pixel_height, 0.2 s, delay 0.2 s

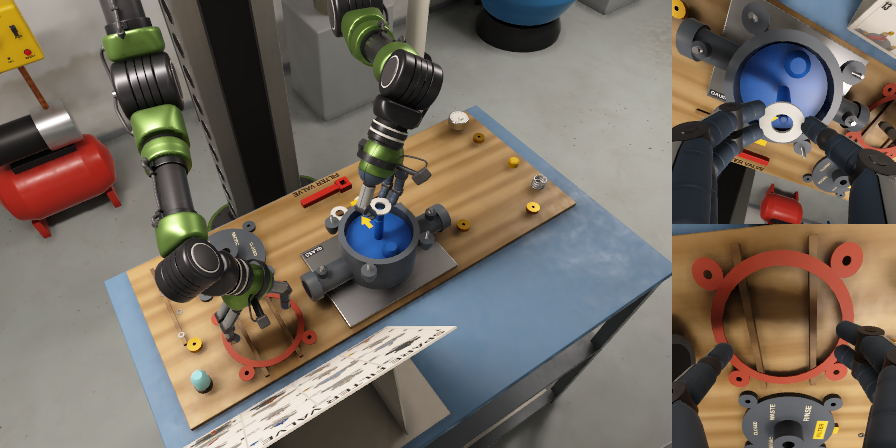R -181 836 431, 0 100 0, -85 0 -52, 90, tips 0 -54 146, 12 53 147, -12 53 147. L 46 702 581, 0 100 0, -62 0 -78, 31, tips 0 24 145, 12 -24 146, -12 -25 147. Base. Camera 903, -4 79 61, 100 5 0

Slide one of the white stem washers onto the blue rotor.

R258317068500500500501t500500500i500500500m500500500 L378218161502500500485t500492498i500507498m500507498 B500500500
